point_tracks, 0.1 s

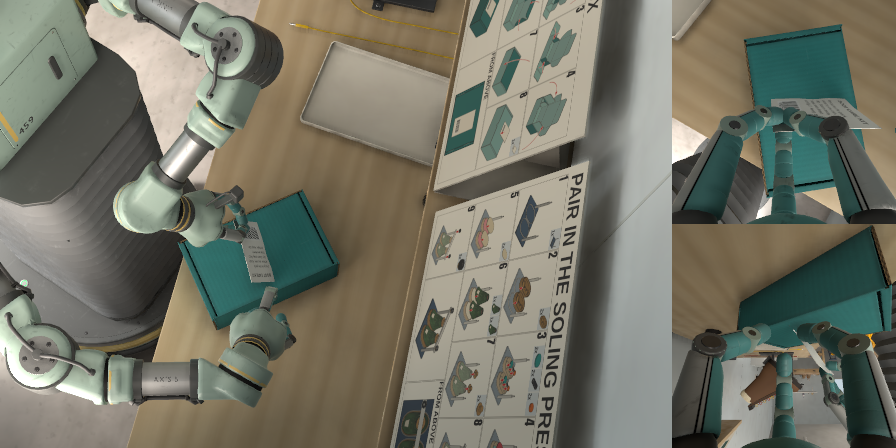R -114 148 1501, 11 -32 94, -75 -65 -14, 31, tips 0 -24 147, 20 12 147, -20 12 147. L -168 3 1531, 53 13 84, 65 58 -50, 0, tips 0 6 146, 7 -4 146, -8 -5 147. Base. Camera 1593, 4 -35 -94
0: (254.8, 340.8, 1.388)
1: (279.7, 318.9, 1.505)
2: (257.0, 299.9, 1.498)
3: (0.000, -0.024, 0.147)
4: (0.020, 0.012, 0.147)
5: (-0.020, 0.012, 0.147)
10: (193.2, 215.7, 1.430)
11: (242.4, 228.2, 1.526)
12: (235.7, 221.6, 1.536)
13: (0.000, 0.006, 0.146)
14: (0.007, -0.004, 0.146)
15: (-0.008, -0.005, 0.147)
base: (0.000, 0.000, 0.000)

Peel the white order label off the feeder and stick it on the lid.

0: (255.0, 340.6, 1.388)
1: (279.9, 318.9, 1.505)
2: (257.1, 299.8, 1.498)
4: (0.021, 0.012, 0.147)
5: (-0.021, 0.012, 0.147)
10: (193.5, 216.3, 1.433)
11: (242.6, 228.7, 1.529)
12: (235.8, 222.1, 1.539)
13: (0.000, 0.001, 0.144)
14: (0.001, -0.001, 0.143)
15: (-0.002, -0.001, 0.143)
